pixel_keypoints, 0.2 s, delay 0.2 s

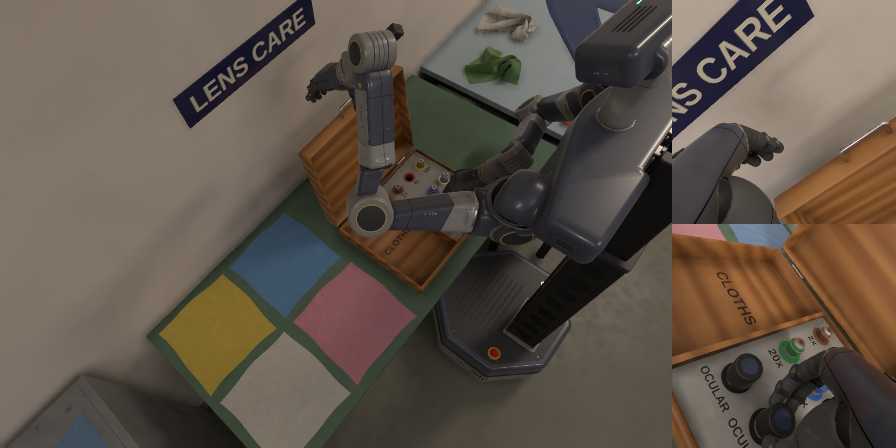R 368 -65 1315, 11 50 86, -97 -12 19, 23, tips 15 25 124, 25 63 126, 6 64 125, -10 43 56, -22 41 51. L 11 -273 991, 11 47 87, 74 54 -39, 96, tips 15 12 123, 21 -106 124, 4 -106 125, -13 -107 122, -28 -104 102. Base. Camera 1224, -11 -47 -87

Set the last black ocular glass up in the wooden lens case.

R627432502625468503616466501t502513497i498491497m500495498r500499501l500500500 L498255500523335500485302500 B500500500
